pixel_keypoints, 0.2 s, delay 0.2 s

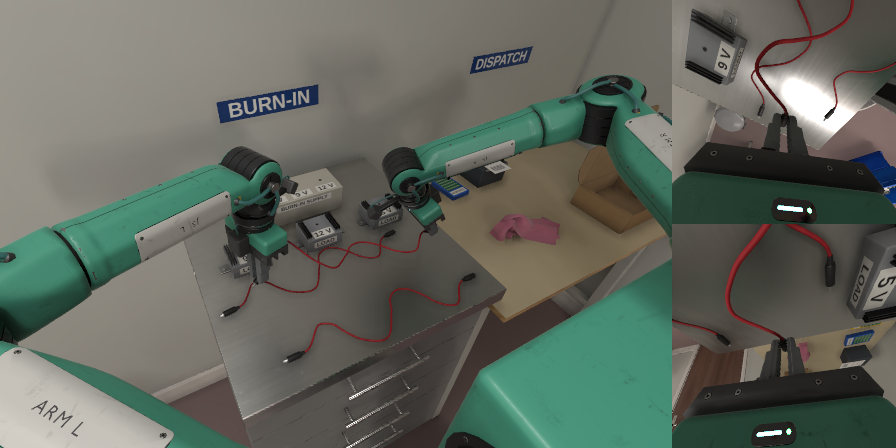R 218 8 879, 43 53 74, -41 -61 68, 10. L -140 89 690, -7 77 63, 73 47 -50, 10. Base. Camera 648, 2 -75 -66

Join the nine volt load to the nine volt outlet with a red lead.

R575389489575460488571452481 L400506477424569512416562501 B500500500
